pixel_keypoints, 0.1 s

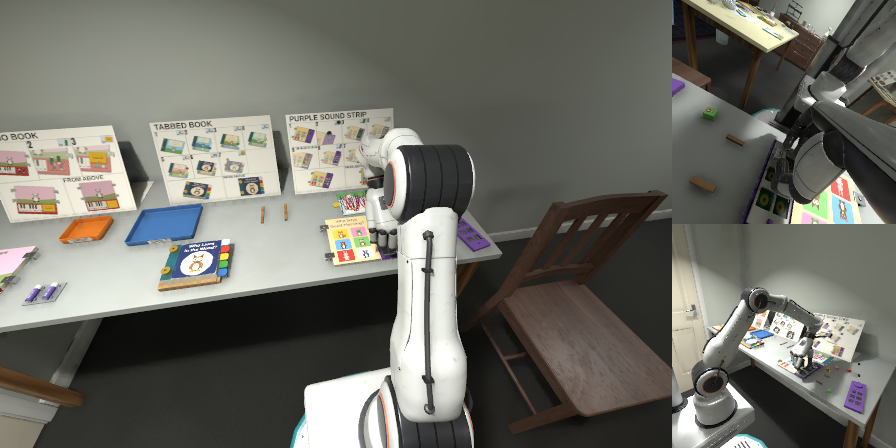R 181 64 807, 13 72 69, 15 67 -73, 7, tips 24 46 155, 25 88 157, 9 61 105, -14 57 93, -30 56 84. Base. Camera 639, 0 -71 -70

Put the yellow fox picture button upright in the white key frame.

R558477472554512484558524477t500498500i500501500m500500500r500500500l500500501 B500500500
